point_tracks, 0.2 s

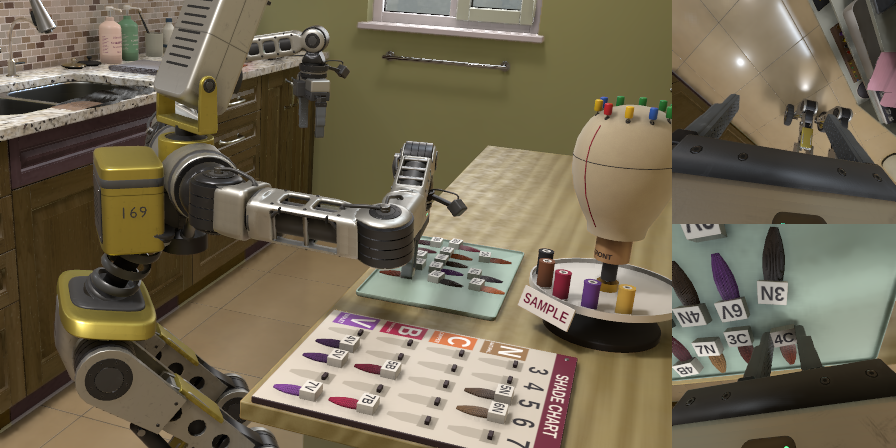R 138 80 1549, -5 95 31, -25 28 -92, 29. L -60 -233 1978, -5 95 31, 35 31 -89, 110. Base. Camera 568, 5 -95 -31
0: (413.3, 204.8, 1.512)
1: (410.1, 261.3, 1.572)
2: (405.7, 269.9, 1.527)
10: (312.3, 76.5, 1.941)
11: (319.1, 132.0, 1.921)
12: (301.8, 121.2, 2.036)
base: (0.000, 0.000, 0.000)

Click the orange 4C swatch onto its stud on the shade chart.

0: (414.0, 196.3, 1.506)
1: (409.6, 255.8, 1.552)
2: (407.8, 259.3, 1.533)
